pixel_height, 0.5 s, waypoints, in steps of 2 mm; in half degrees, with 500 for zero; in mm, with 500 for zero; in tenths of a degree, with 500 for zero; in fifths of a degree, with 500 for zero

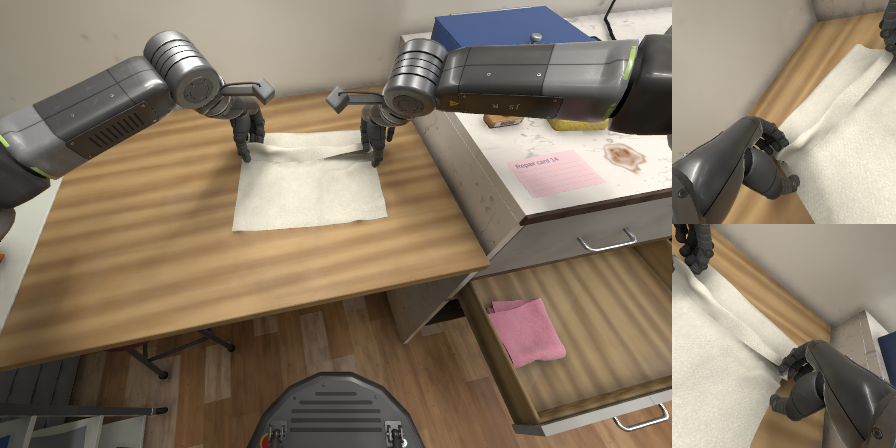R 74 417 445, 2 100 -9, -18 9 98, 35, tips 15 22 124, 21 73 126, 4 71 126, -13 72 122, -28 74 109. L -173 416 463, -1 100 -9, -17 -9 -98, 46, tips 15 -16 125, 21 -77 126, 4 -77 125, -13 -78 122, -28 -79 109. Base. Head 0 48. Camera 1260, 0 84 55, 100 0 0

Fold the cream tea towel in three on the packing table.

R372150424498500500499t500500500i499499500m500500500r500500500l500499500 L251144425498500501501t500500500i500499500m500499500r500500500l500500500 B500500500
